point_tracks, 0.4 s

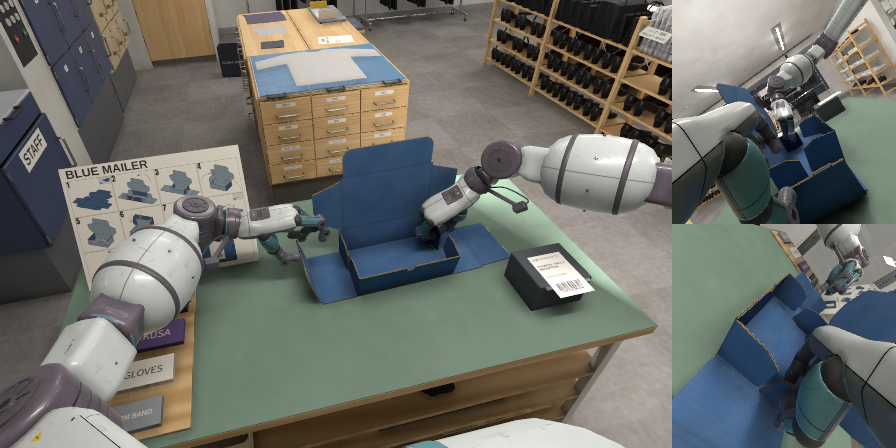R 238 27 1027, -5 55 83, -96 20 -19, 0, tips 23 46 132, 28 64 135, 9 56 78. L -56 54 919, 59 52 62, -76 61 22, 33, tips 21 -22 139, 23 -96 141, 9 -54 93. Base. Camera 1535, -3 -77 -64
0: (444.9, 205.5, 0.927)
1: (435.4, 233.0, 1.029)
2: (427.9, 234.6, 1.025)
3: (0.023, 0.046, 0.132)
4: (0.028, 0.064, 0.135)
5: (0.009, 0.056, 0.078)
10: (272.5, 218.9, 0.845)
11: (300.6, 254.7, 0.925)
12: (318.5, 240.5, 0.914)
13: (0.021, -0.022, 0.139)
14: (0.023, -0.096, 0.141)
15: (0.009, -0.054, 0.093)
base: (0.000, 0.000, 0.000)

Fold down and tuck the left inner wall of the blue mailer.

0: (443.9, 210.7, 0.938)
1: (434.8, 237.7, 1.039)
2: (427.5, 239.4, 1.036)
3: (0.026, 0.062, 0.124)
4: (0.031, 0.049, 0.125)
5: (0.009, 0.056, 0.079)
10: (277.8, 209.8, 0.839)
11: (304.9, 247.5, 0.918)
12: (323.6, 233.1, 0.907)
13: (0.022, -0.021, 0.140)
14: (0.024, -0.096, 0.141)
